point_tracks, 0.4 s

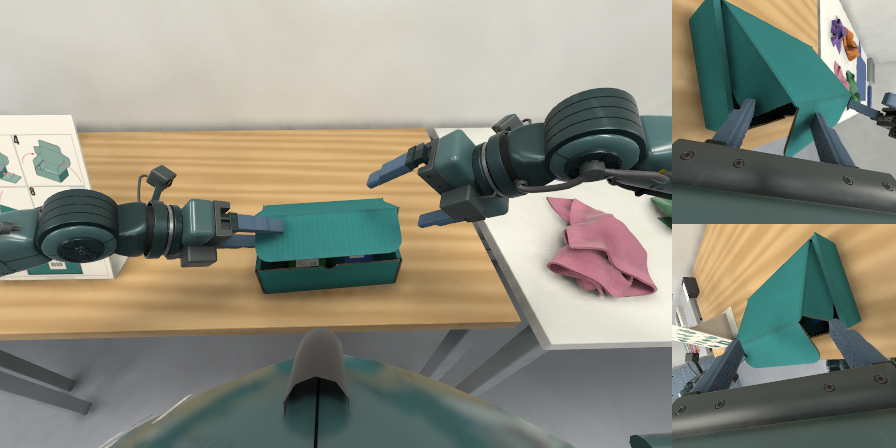R 97 -34 405, -58 20 79, 76 49 43, 102. L -115 16 436, 72 7 69, 67 -32 -67, 67. Base. Head -3 47. Camera 476, 0 -69 -73
0: (484.9, 171.6, 0.310)
1: (372.6, 176.2, 0.379)
2: (427.5, 220.6, 0.431)
10: (175.7, 229.6, 0.352)
11: (276.0, 224.5, 0.407)
12: (248.3, 241.1, 0.464)
base: (0.000, 0.000, 0.000)
head: (-0.048, 0.812)

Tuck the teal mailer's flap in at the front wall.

0: (467.3, 143.4, 0.293)
1: (364.8, 160.1, 0.385)
2: (427.0, 215.9, 0.405)
10: (175.9, 229.5, 0.353)
11: (275.9, 224.4, 0.408)
12: (248.3, 240.9, 0.465)
head: (-0.051, 0.811)
